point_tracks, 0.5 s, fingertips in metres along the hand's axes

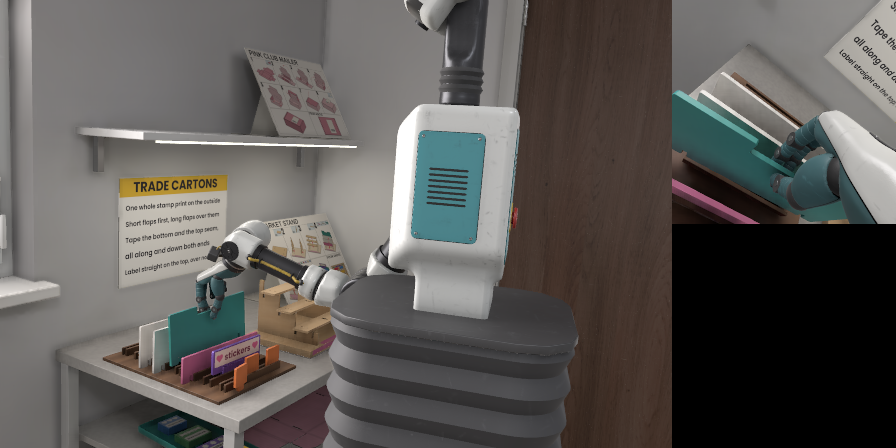R -299 212 1465, -6 99 15, -84 -13 53, 1, tips 15 38 124, 23 54 126, 6 54 125, -10 43 56, -22 41 51. Base. Camera 575, 6 -99 -15
0: (210.9, 262.7, 1.447)
1: (212.4, 312.9, 1.459)
2: (205.9, 311.0, 1.470)
3 thumb: (0.015, 0.038, 0.124)
4 index: (0.023, 0.054, 0.126)
5 middle: (0.006, 0.054, 0.125)
6 ring: (-0.010, 0.043, 0.056)
7 little: (-0.022, 0.041, 0.051)
base: (0.000, 0.000, 0.000)

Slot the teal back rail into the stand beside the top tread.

0: (211.0, 256.8, 1.445)
1: (212.3, 307.2, 1.457)
2: (206.1, 305.5, 1.467)
3 thumb: (0.016, 0.054, 0.118)
4 index: (0.022, 0.045, 0.123)
5 middle: (0.005, 0.048, 0.121)
6 ring: (-0.011, 0.043, 0.056)
7 little: (-0.021, 0.041, 0.051)
